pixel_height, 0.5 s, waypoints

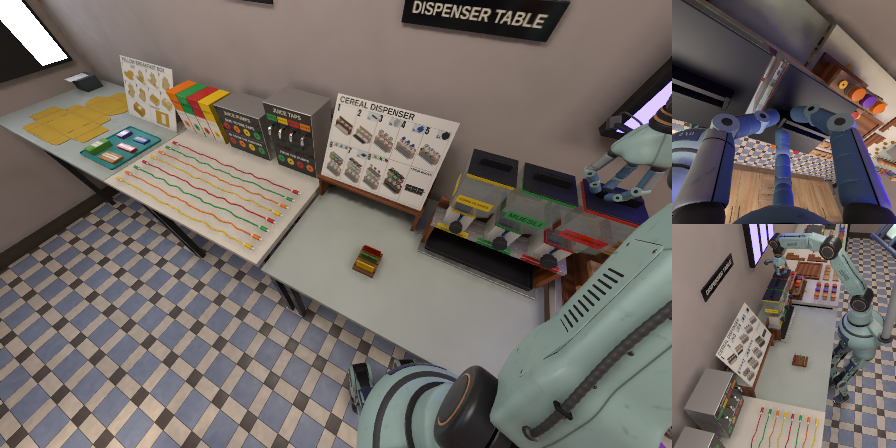R 615 369 362, 14 99 -7, 87 -16 -46, 18, tips 0 -15 144, 16 8 145, -17 7 146. Base. Camera 720, 0 81 58, 100 0 0

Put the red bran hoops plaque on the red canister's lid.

R613183371500500500512t500492503i504503501m496505501 B500500500
